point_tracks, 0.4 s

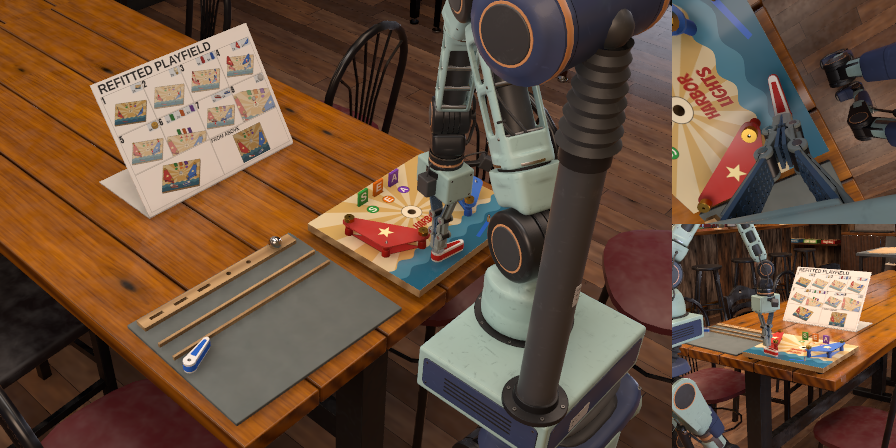R 199 31 1718, 0 79 61, 52 52 -67, 0. Base. Camera 1154, 0 -79 -61
0: (442.4, 188.5, 1.645)
1: (434.7, 236.2, 1.725)
2: (440.9, 241.7, 1.711)
base: (0.000, 0.000, 0.000)

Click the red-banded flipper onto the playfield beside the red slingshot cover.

0: (442.3, 189.8, 1.646)
1: (434.6, 237.4, 1.727)
2: (440.8, 242.9, 1.713)
